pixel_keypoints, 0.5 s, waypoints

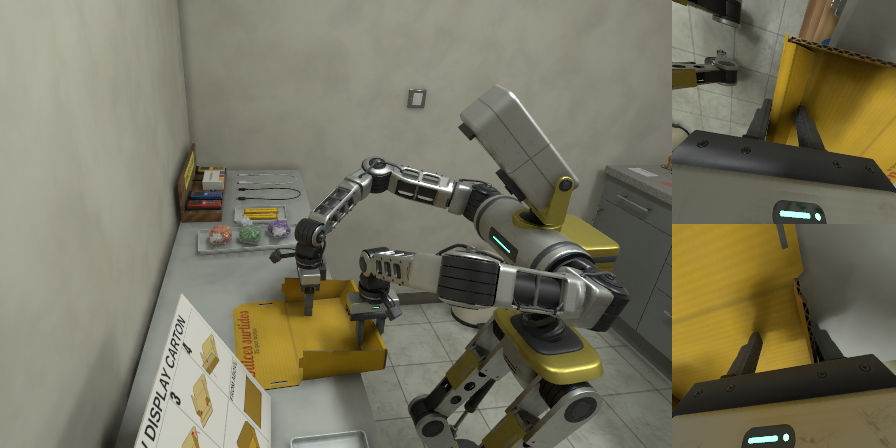R -78 209 1209, -7 90 43, -17 -44 88, 64. L 77 269 1076, -5 90 44, -97 6 -22, 34. Base. Camera 733, 5 -90 -44

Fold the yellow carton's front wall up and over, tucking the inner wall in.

R472563502473636501469604506 L540608503532671506539669499 B500500500
